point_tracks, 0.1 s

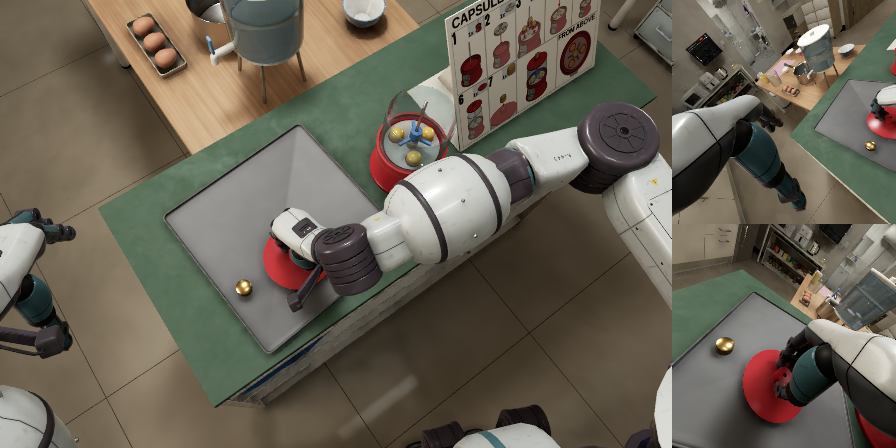R -75 54 961, -4 36 93, -59 -76 27, 22, tips 21 37 153, 34 79 154, 9 79 154. L -355 78 639, -3 36 93, 21 92 -34, 119, tips 21 14 152, 30 -130 154, 6 -130 154. Camera 962, 3 -36 -93
0: (293.8, 229.7, 0.849)
1: (302.4, 259.5, 0.955)
2: (290.1, 242.9, 0.967)
3: (0.021, 0.037, 0.153)
4: (0.034, 0.079, 0.154)
5: (0.009, 0.079, 0.154)
10: (3.7, 255.9, 0.527)
11: (59.6, 337.2, 0.615)
12: (57.8, 233.4, 0.663)
13: (0.021, 0.014, 0.152)
14: (0.030, -0.130, 0.154)
15: (0.006, -0.130, 0.154)

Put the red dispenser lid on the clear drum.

0: (293.4, 228.3, 0.844)
1: (300.1, 255.6, 0.952)
2: (292.2, 244.9, 0.959)
3: (0.022, 0.049, 0.150)
4: (0.033, 0.073, 0.153)
5: (0.008, 0.073, 0.151)
10: (3.3, 255.6, 0.527)
11: (59.3, 336.8, 0.616)
12: (57.5, 233.1, 0.663)
